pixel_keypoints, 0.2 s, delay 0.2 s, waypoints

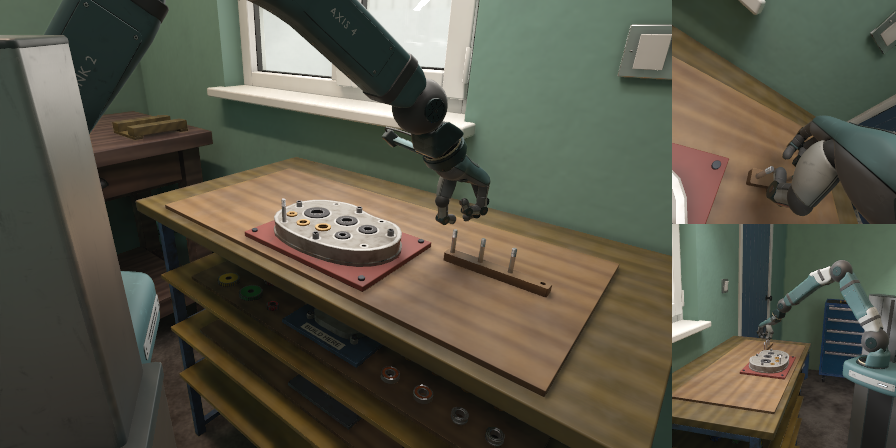R 212 1 740, -1 91 41, 91 -16 38, 7, tips 18 31 106, 18 63 107, 7 44 74. Base. Camera 385, 1 -91 -41

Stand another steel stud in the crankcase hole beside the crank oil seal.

R628410510614511512624508509t500500500i500500500m500500500 B500500500
